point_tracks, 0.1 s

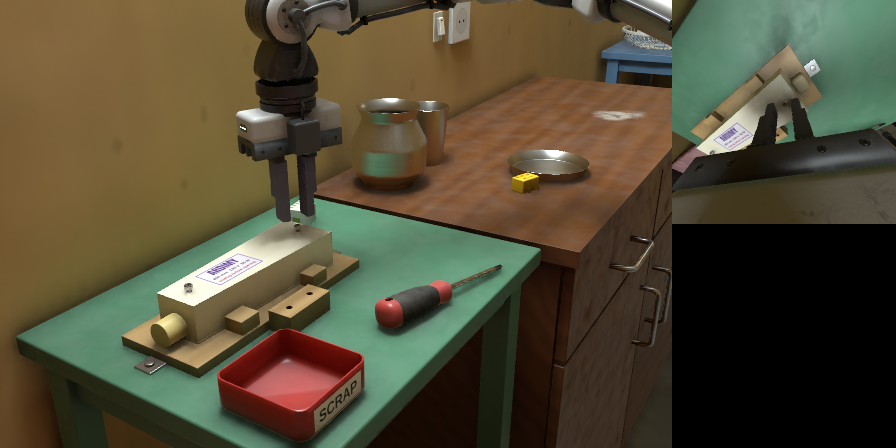R -48 -20 859, 4 92 38, 86 -23 46, 21. Base. Camera 1179, -3 -92 -39
0: (287.4, 107.0, 0.813)
1: (278.7, 210.3, 0.850)
2: (309.3, 202.9, 0.868)
base: (0.000, 0.000, 0.000)

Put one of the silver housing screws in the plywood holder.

0: (287.7, 107.6, 0.814)
1: (278.5, 210.7, 0.850)
2: (309.1, 203.4, 0.869)
